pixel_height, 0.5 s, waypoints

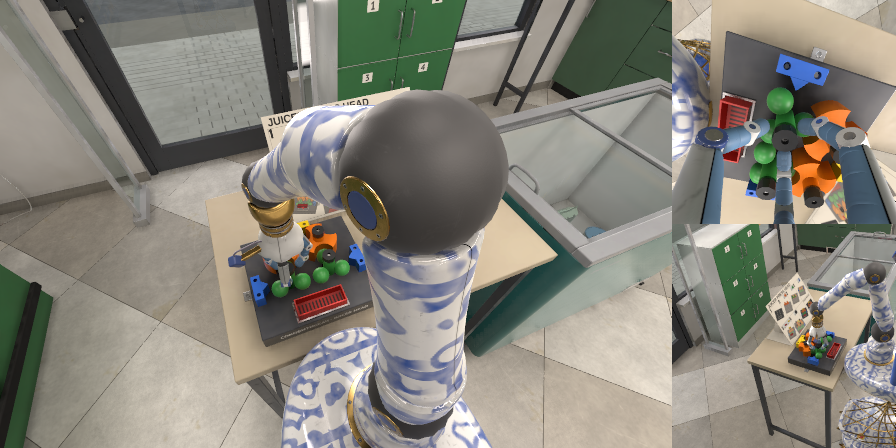R -105 580 345, 0 100 0, -13 0 99, 38, tips 0 -27 146, 23 13 146, -23 14 146. Base. Head -21 51. Camera 694, 0 78 63, 100 0 0

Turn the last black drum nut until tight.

R286267115499362500503t500499501i501500501m499501501
